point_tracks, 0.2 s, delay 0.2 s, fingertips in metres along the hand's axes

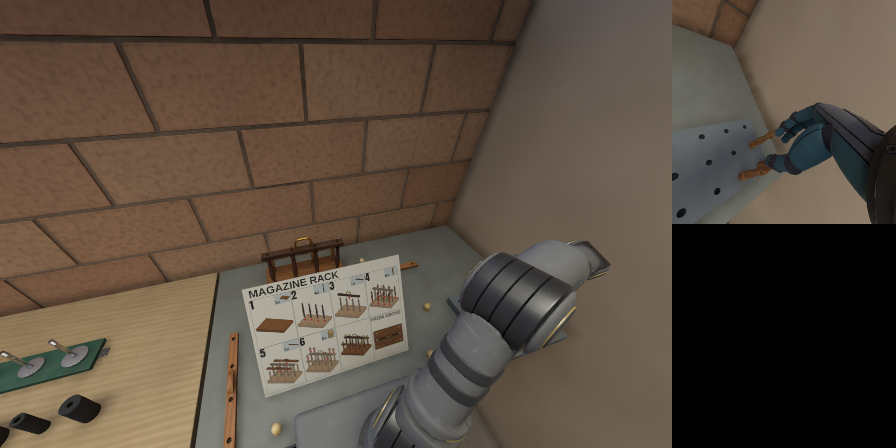R 536 158 616, 3 77 64, 69 -48 55, 27, tips 12 20 104, 20 59 105, 6 59 106. Base. Camera 720, 0 -79 -61
0: (556.0, 250.3, 0.539)
1: (528.0, 285.9, 0.603)
2: (531.6, 275.2, 0.629)
3 thumb: (0.012, 0.020, 0.104)
4 index: (0.020, 0.059, 0.105)
5 middle: (0.006, 0.059, 0.106)
base: (0.000, 0.000, 0.000)

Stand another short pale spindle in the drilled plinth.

0: (566.1, 270.7, 0.550)
1: (537.6, 303.5, 0.614)
2: (540.9, 292.2, 0.640)
4 index: (0.020, 0.060, 0.105)
